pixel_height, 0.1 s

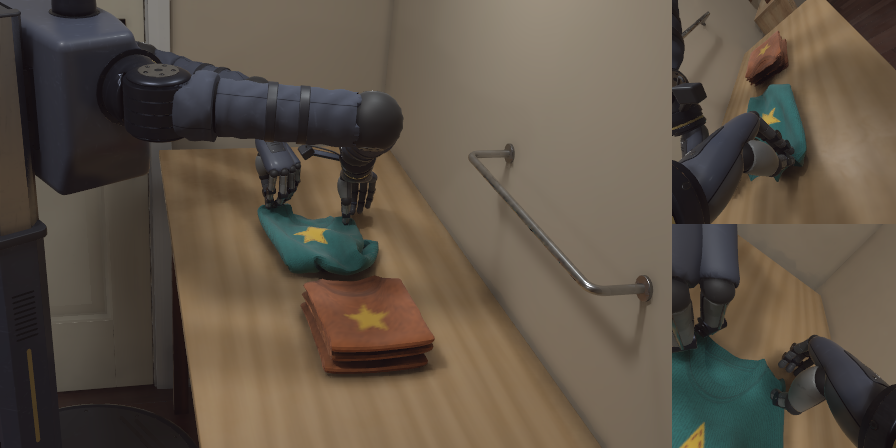R 83 838 1678, 0 100 0, 9 0 100, 35, tips 14 22 124, 21 71 125, 4 72 125, -12 72 122, -28 73 110. L -76 805 1645, 1 100 0, -52 0 85, 0, tips 15 -37 125, 22 -50 126, 5 -51 126, -13 -47 121, -28 -49 110. Camera 864, 3 46 89, 100 -7 0

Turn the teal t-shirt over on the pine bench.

R345214022500500500501t500500500i500500500m500500500r500500500l500500500 Lt507452470i496526486m500513492r500500500l500499500
